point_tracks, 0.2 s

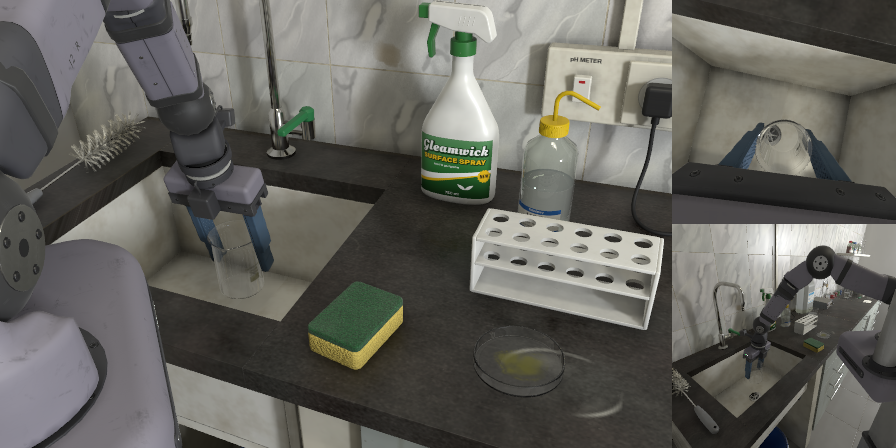R -142 48 1009, 15 70 70, 93 15 -34, 73. Camera 1346, -6 -85 -53
0: (218.8, 196.7, 0.925)
1: (213.3, 250.0, 1.025)
2: (267.9, 260.2, 0.993)

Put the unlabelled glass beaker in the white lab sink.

0: (214.9, 218.0, 0.959)
1: (211.0, 268.8, 1.056)
2: (259.5, 276.2, 1.031)
